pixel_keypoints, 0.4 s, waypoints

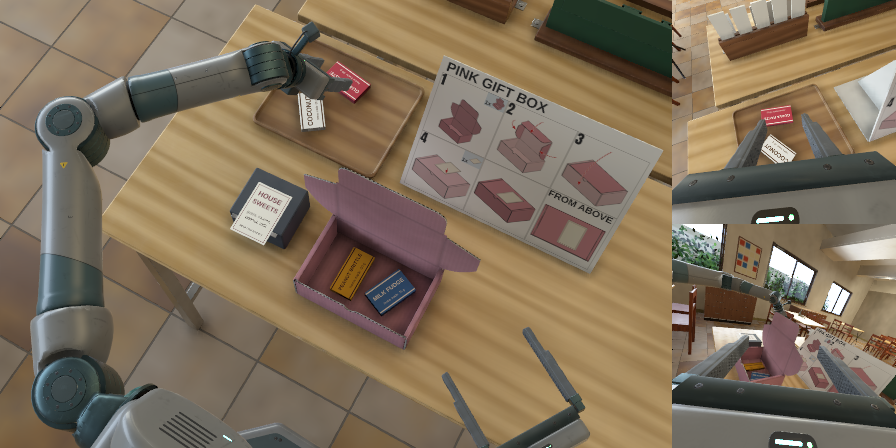R 231 203 1194, -44 -79 43, 87 -49 1, 128. L -9 -300 1589, 44 -12 89, 75 60 -29, 65. Base. Camera 1486, -3 -40 -92

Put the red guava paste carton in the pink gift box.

R695806500608735500694664500 L476259545518278543488245541
